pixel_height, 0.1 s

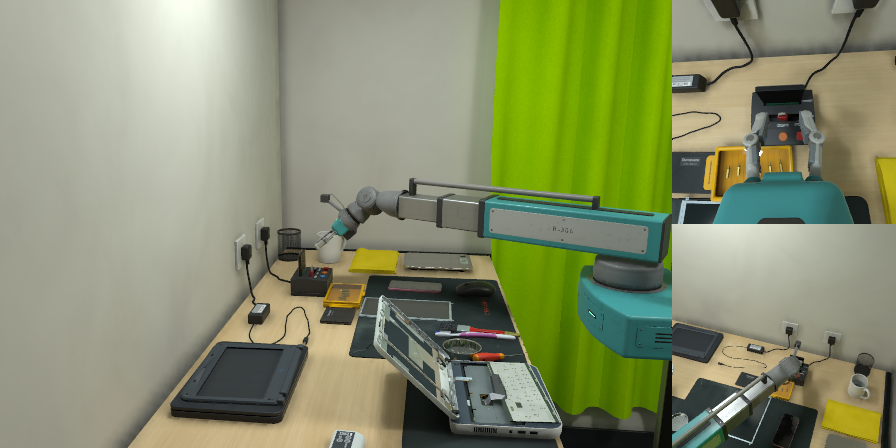R -47 464 1773, -74 66 9, 12 0 99, 34. Camera 602, 0 22 97, 100 0 0

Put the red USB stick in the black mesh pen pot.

R319251114500500502500
